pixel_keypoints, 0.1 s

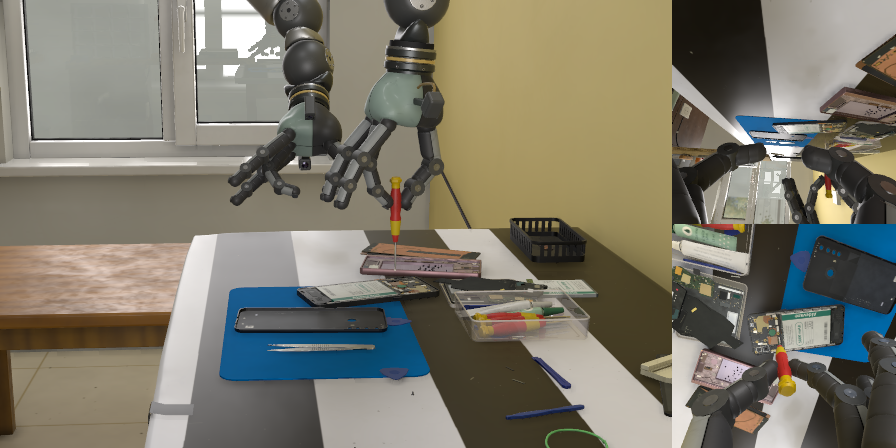R 72 -34 1182, -9 98 18, -93 -2 -37, 6, tips 0 -13 144, 23 78 145, 0 10 146, -23 78 145. L -34 -39 1350, 3 85 -53, 100 -1 5, 29, tips 0 24 129, 23 -102 129, 0 -23 131, -23 -103 129. Base. Camera 1051, 0 -97 -22

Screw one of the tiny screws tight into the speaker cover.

R569311500566460499551460501t500519491i500500500m500471483r500500500 L473353500492456500457457500t500500500i500501501m500500500r500500500 B500500500
